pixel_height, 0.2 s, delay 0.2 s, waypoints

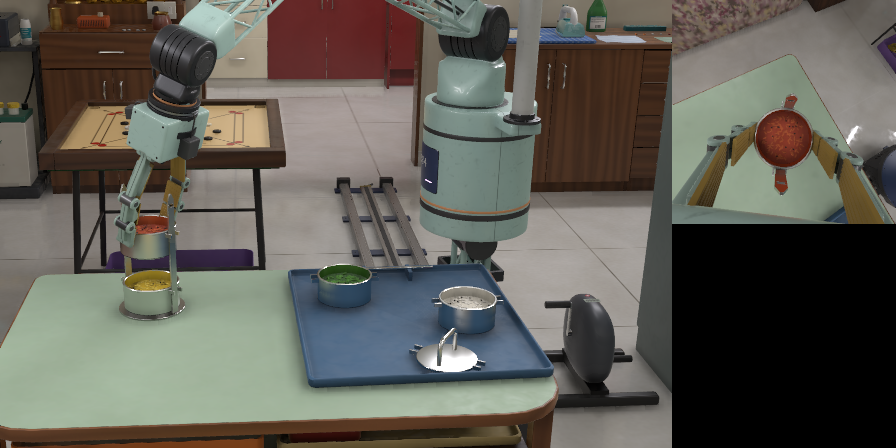R -339 618 1718, -25 95 16, 51 -1 86, 103. Base. Camera 785, 0 34 94, 100 -1 0

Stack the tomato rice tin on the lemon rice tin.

R149250116498499500491 B500500500
